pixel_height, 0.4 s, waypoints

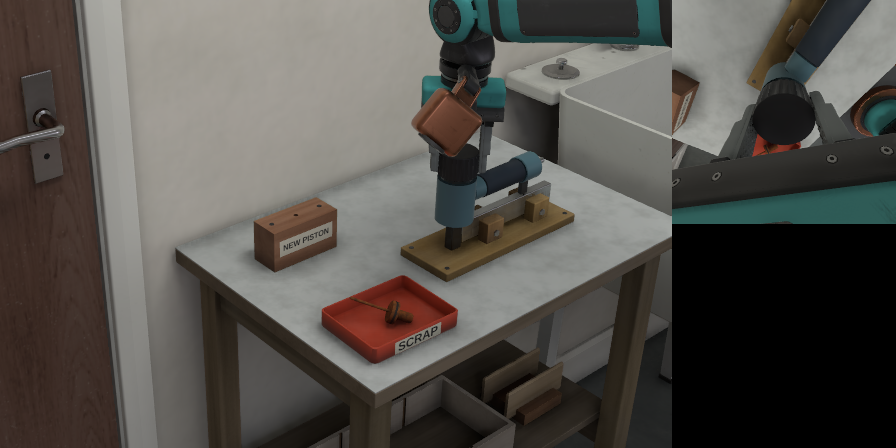R 182 700 1412, 0 100 0, 100 0 -5, 55. Camera 854, 1 49 87, 100 -1 0

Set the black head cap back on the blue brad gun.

R457162152500615500490
